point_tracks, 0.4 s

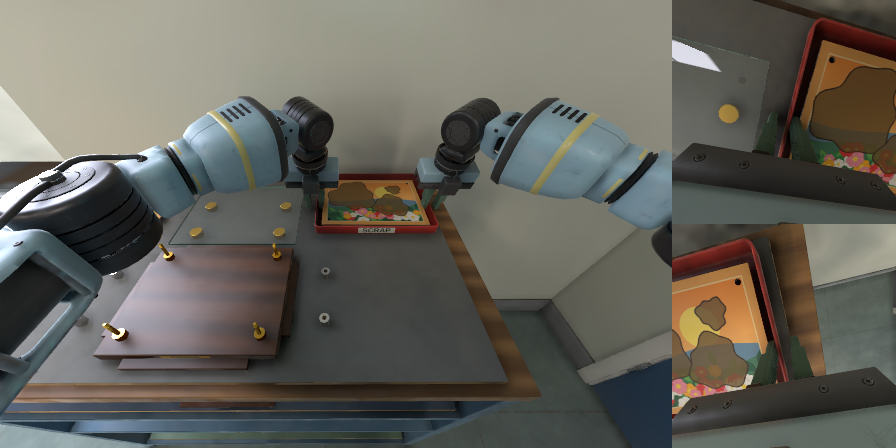R 228 -50 582, 0 57 82, 100 -1 1, 19. L -51 -52 585, 0 57 82, 100 0 1, 19. Base. Head 0 44. Camera 400, 0 -72 -69
0: (448.8, 163.9, 0.483)
1: (421.4, 202.2, 0.582)
2: (437.4, 202.1, 0.583)
10: (310.1, 163.1, 0.486)
11: (322.1, 201.5, 0.585)
12: (306.1, 201.5, 0.584)
base: (0.000, 0.000, 0.000)
head: (-0.001, 0.768)

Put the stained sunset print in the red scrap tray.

0: (449.9, 163.8, 0.483)
1: (421.4, 202.0, 0.581)
2: (437.9, 202.0, 0.582)
10: (307.9, 163.2, 0.485)
11: (321.3, 201.6, 0.584)
12: (304.7, 201.7, 0.584)
head: (-0.003, 0.768)
